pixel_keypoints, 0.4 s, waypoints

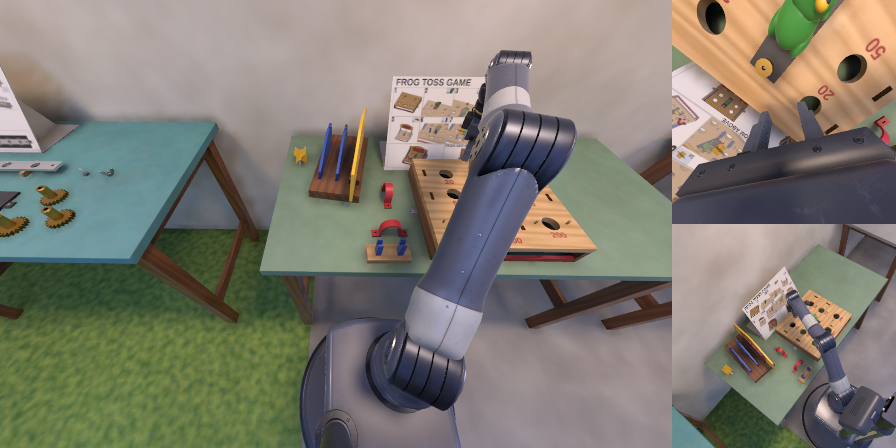R 404 -220 686, 9 56 82, -54 72 -43, 40. Base. Head 0 53. Camera 561, 0 -60 -80

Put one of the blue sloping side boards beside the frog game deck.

R606306449598351465598373466 B500500500 E497498
